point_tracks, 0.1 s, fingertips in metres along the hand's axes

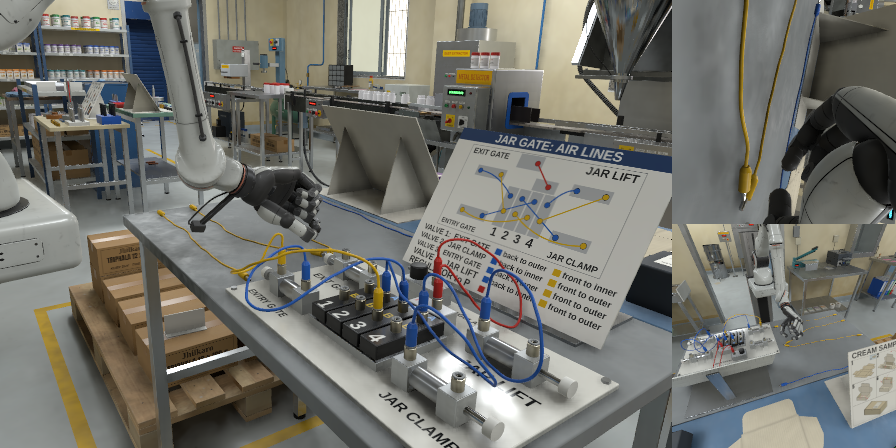R -34 20 1107, 81 58 9, 11 -29 95, 11, tips 24 44 155, 25 90 157, 9 62 105, -14 57 94, -30 55 84. Base. Camera 390, 2 -96 -29
0: (272.1, 198.8, 1.097)
1: (318.0, 234.8, 1.093)
2: (320.0, 230.3, 1.122)
3 thumb: (0.024, 0.044, 0.155)
4 index: (0.025, 0.090, 0.157)
5 middle: (0.009, 0.062, 0.105)
6 ring: (-0.014, 0.057, 0.094)
7 little: (-0.030, 0.055, 0.084)
base: (0.000, 0.000, 0.000)

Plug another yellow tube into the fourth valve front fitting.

0: (272.3, 201.6, 1.091)
1: (319.3, 236.7, 1.094)
2: (320.2, 231.9, 1.124)
